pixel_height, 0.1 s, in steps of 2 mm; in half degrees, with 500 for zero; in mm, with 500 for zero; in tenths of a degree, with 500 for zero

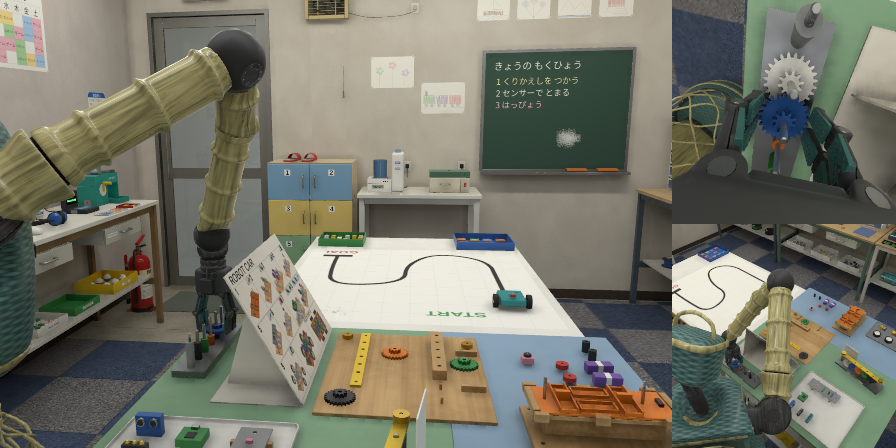R -308 514 1397, 0 100 0, 97 0 -23, 61. Base. Camera 1309, 0 18 98, 100 1 0

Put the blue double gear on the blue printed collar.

R215325394500500500490 B500500500
